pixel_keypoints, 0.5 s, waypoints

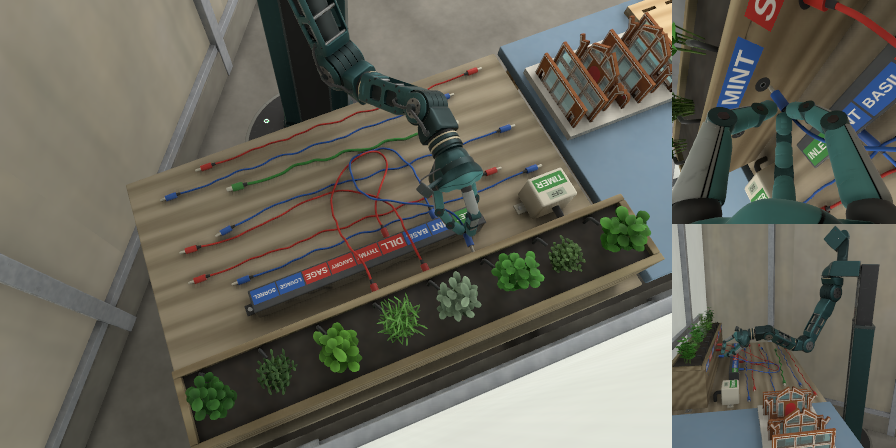R 255 4 982, 29 88 38, -22 -33 92, 6, tips 0 -18 152, 10 6 153, -4 2 153. Base. Camera 1057, -4 -36 -93

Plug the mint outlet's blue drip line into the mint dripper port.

R614427493633510500627504494t500500500i489494494m511494493 B500500500
